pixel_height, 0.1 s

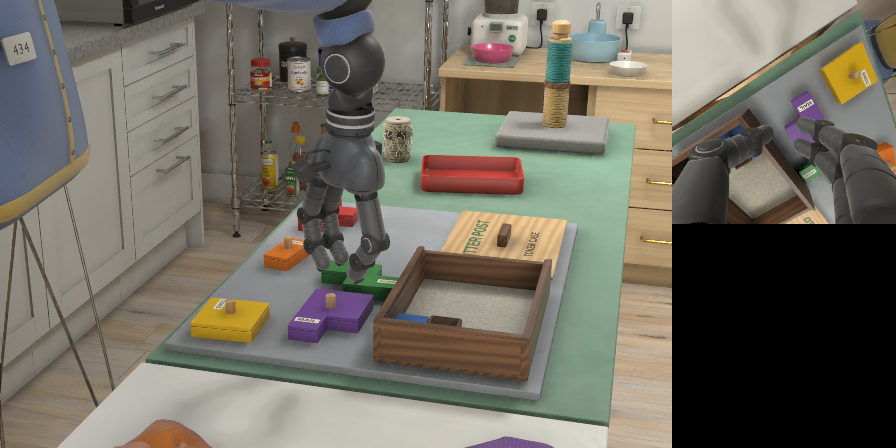R 10 509 1284, -4 100 8, -62 -9 78, 27, tips 0 -25 177, 15 25 178, -15 24 178. Camera 643, 0 34 94, 100 0 0

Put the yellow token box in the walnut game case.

R297252134503518501501t500500500i500501500m500500500
